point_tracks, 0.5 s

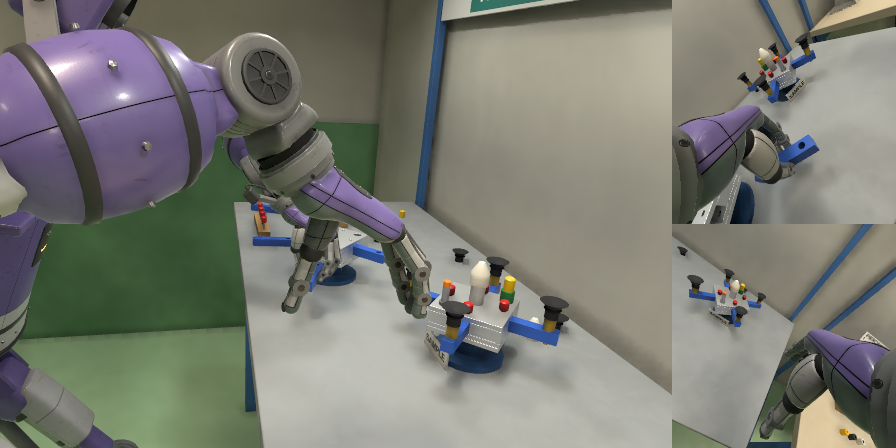R 15 73 484, -6 95 31, 98 -1 22, 96, tips 15 -12 123, 21 106 124, 4 106 125, -13 107 122. L -43 94 942, -6 95 31, -99 -11 13, 15, tips 15 -31 124, 24 -61 125, 7 -62 125, -10 -42 56. Base. Camera 468, 6 -95 -31
0: (360.1, 178.0, 0.447)
1: (291.7, 300.4, 0.471)
2: (406.5, 295.4, 0.497)
3: (0.015, -0.012, 0.123)
4: (0.021, 0.106, 0.124)
5: (0.004, 0.106, 0.125)
6: (-0.013, 0.107, 0.122)
10: (315.7, 212.1, 0.905)
11: (303.6, 271.3, 0.944)
12: (321.6, 273.5, 0.939)
13: (0.015, -0.031, 0.124)
14: (0.024, -0.061, 0.125)
15: (0.007, -0.062, 0.125)
16: (-0.010, -0.042, 0.056)
base: (0.000, 0.000, 0.000)

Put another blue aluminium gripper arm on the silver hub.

0: (360.1, 177.4, 0.446)
1: (291.7, 300.0, 0.471)
2: (406.6, 294.9, 0.496)
10: (298.0, 199.6, 0.971)
11: (291.7, 255.2, 1.012)
12: (299.8, 257.6, 1.003)
13: (0.017, -0.047, 0.119)
14: (0.023, -0.052, 0.122)
15: (0.006, -0.054, 0.122)
